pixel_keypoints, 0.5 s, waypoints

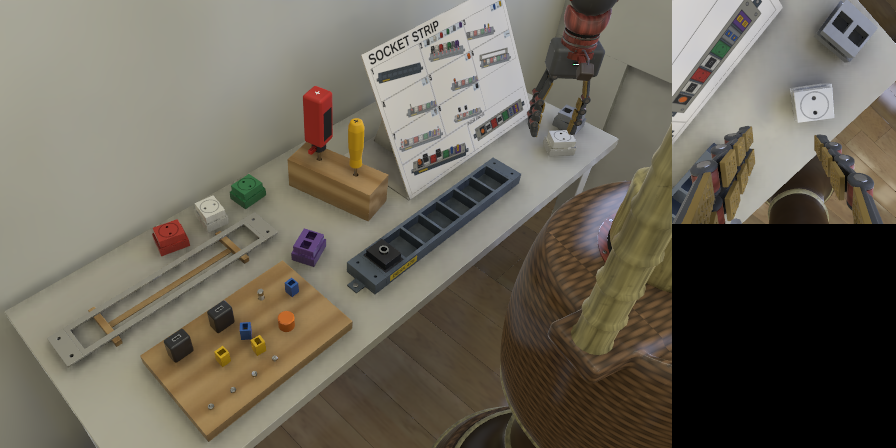R 445 -205 1292, -2 73 69, 100 4 -1, 66. Base. Camera 879, 0 -69 -72

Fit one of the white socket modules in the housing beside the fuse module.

R746267524709341524750341527 B500500500
